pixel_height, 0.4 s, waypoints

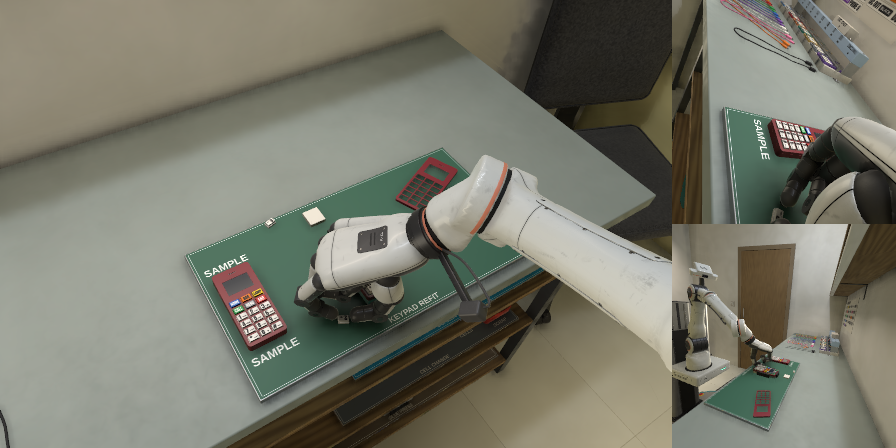R 41 674 380, -7 100 1, -99 -7 7, 4, tips 24 48 155, 26 85 157, 9 62 105, -14 57 94, -30 55 84. Base. Camera 688, 3 77 63, 100 -5 0

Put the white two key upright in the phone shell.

R342317010501501500499t500500500i500500500m500500500r500500500l501500500 B500500500
